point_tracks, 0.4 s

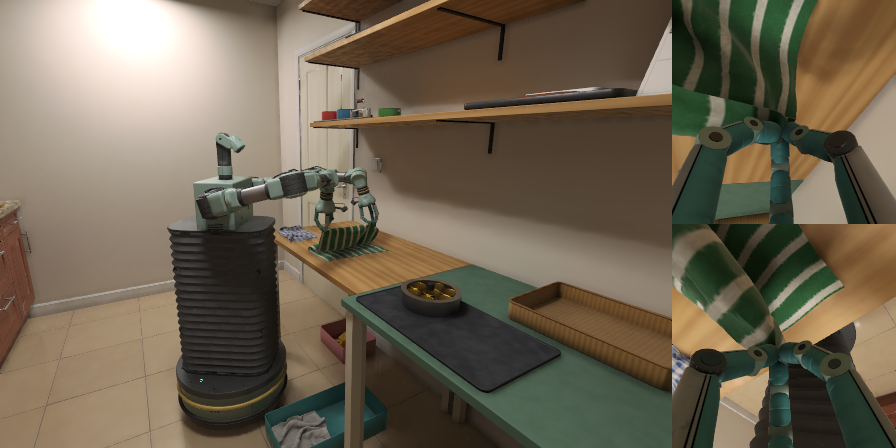R -59 22 1624, -10 91 40, -67 23 -70, 3, tips 0 -13 142, 7 -1 145, -7 -2 145. L 187 -13 1764, 31 93 19, 21 -26 94, 3, tips 0 6 146, 10 -6 141, -6 -8 146. Base. Camera 546, 1 -97 -24
0: (324.7, 203.7, 1.577)
1: (324.1, 227.1, 1.632)
2: (320.7, 228.3, 1.616)
3: (0.000, -0.013, 0.142)
4: (0.007, -0.001, 0.145)
5: (-0.007, -0.002, 0.145)
10: (364.9, 198.2, 1.742)
11: (372.2, 220.0, 1.775)
12: (371.7, 221.1, 1.754)
13: (0.000, 0.006, 0.146)
14: (0.010, -0.006, 0.141)
15: (-0.006, -0.008, 0.146)
base: (0.000, 0.000, 0.000)

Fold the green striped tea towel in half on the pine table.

0: (318.8, 191.0, 1.589)
1: (321.8, 215.1, 1.641)
2: (316.6, 216.9, 1.614)
3: (0.000, -0.001, 0.135)
4: (-0.022, -0.013, 0.123)
5: (0.020, -0.011, 0.123)
10: (359.9, 187.3, 1.754)
11: (367.5, 208.7, 1.795)
12: (366.9, 210.3, 1.761)
13: (0.000, -0.016, 0.131)
14: (-0.006, 0.003, 0.131)
15: (0.021, 0.012, 0.122)
